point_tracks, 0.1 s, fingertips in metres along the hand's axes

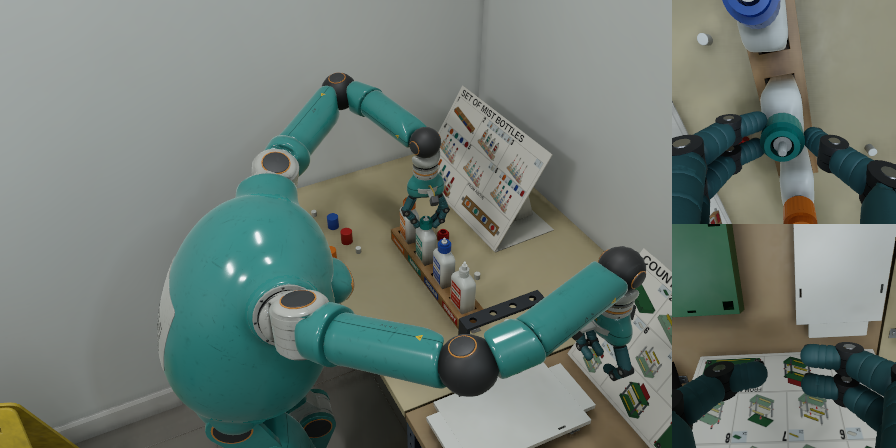R 477 253 1289, 9 78 63, -37 -56 74, 22, tips 0 -20 129, 12 19 131, -12 19 130. L 226 -7 1792, 8 77 63, -99 16 -6, 28, tips 0 23 145, 12 -21 147, -12 -22 146. Base. Camera 2078, -8 -77 -63
0: (609.5, 317.1, 1.214)
1: (606.8, 371.5, 1.273)
2: (591.7, 355.0, 1.304)
3 thumb: (0.000, -0.020, 0.129)
4 index: (0.012, 0.019, 0.131)
5 middle: (-0.012, 0.019, 0.130)
10: (424.6, 181.6, 1.716)
11: (415.5, 221.6, 1.791)
12: (434.0, 218.6, 1.793)
13 thumb: (0.000, 0.023, 0.145)
14 index: (0.012, -0.021, 0.147)
15 middle: (-0.012, -0.022, 0.146)
base: (0.000, 0.000, 0.000)

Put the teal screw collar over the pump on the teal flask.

0: (609.5, 317.3, 1.214)
1: (606.8, 371.7, 1.273)
2: (591.7, 355.2, 1.304)
3 thumb: (0.000, -0.021, 0.129)
5 middle: (-0.012, 0.019, 0.131)
10: (424.7, 181.5, 1.717)
11: (416.2, 224.1, 1.783)
12: (433.1, 216.3, 1.801)
13 thumb: (0.000, 0.026, 0.145)
14 index: (0.012, -0.023, 0.147)
15 middle: (-0.012, -0.024, 0.146)
